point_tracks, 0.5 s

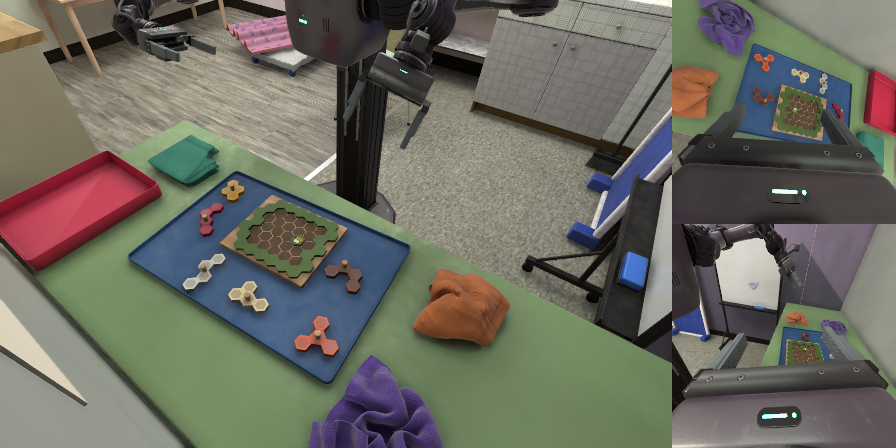R -347 -418 885, 87 43 -24, -45 49 -75, 110. L 77 -182 690, -44 87 21, -88 -47 7, 110. Base. Camera 710, 1 -69 -73
0: (155.6, 36.4, 0.914)
1: (211.4, 48.1, 0.933)
2: (171.7, 55.1, 0.836)
10: (405.9, 66.8, 0.665)
11: (345.1, 112.2, 0.695)
12: (405.9, 142.9, 0.686)
base: (0.000, 0.000, 0.000)

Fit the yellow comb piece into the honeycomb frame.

0: (156.9, 36.5, 0.911)
1: (212.8, 48.4, 0.931)
2: (173.2, 55.5, 0.833)
10: (408.0, 68.5, 0.665)
11: (346.8, 113.7, 0.694)
12: (407.6, 144.7, 0.685)
base: (0.003, 0.099, 0.003)
